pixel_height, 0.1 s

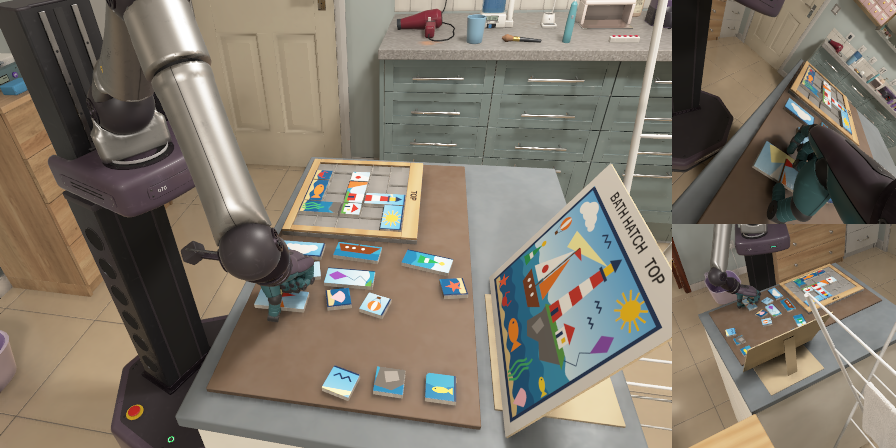R -122 570 574, 0 100 0, 19 0 98, 29, tips 16 16 107, 16 77 108, 7 44 74, -10 40 66, -22 39 60. Camera 579, -3 58 81, 100 5 0

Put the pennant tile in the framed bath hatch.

R282302006500500500493t500505499i500495500m500500500r500500499l500500500
